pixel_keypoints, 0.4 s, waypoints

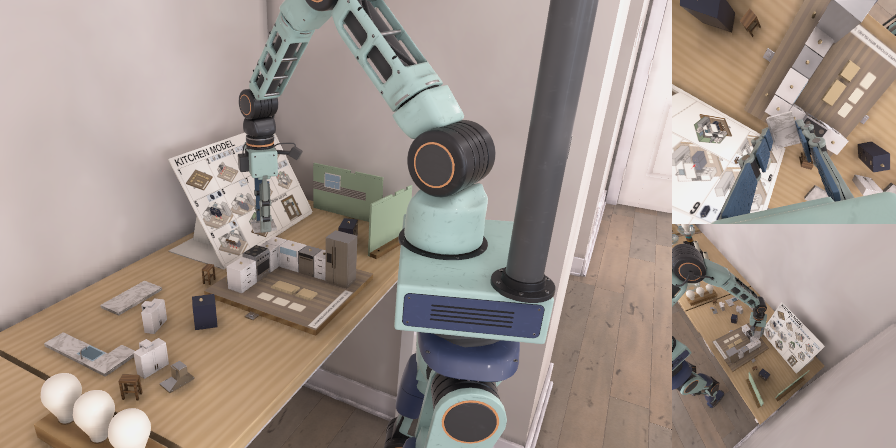R -176 -12 1292, -2 91 42, 31 40 -86, 41. Base. Camera 662, 1 -91 -41

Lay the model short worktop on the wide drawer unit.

R409438450404506443418516460
